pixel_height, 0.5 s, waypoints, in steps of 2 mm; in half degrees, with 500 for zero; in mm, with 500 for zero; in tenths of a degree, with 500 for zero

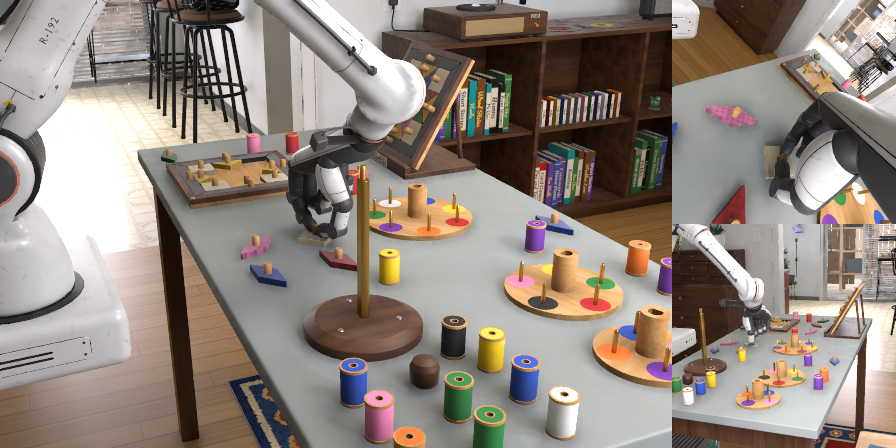R -36 476 1152, -4 100 4, -62 -5 79, 0, tips 24 49 155, 26 79 158, 9 61 105, -14 57 94, -30 55 85. Base. Camera 1246, -1 37 93, 100 1 0

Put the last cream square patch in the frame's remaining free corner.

R316227389500501500500t501507496i501494496m500499491r500500492l501502493 B500500500
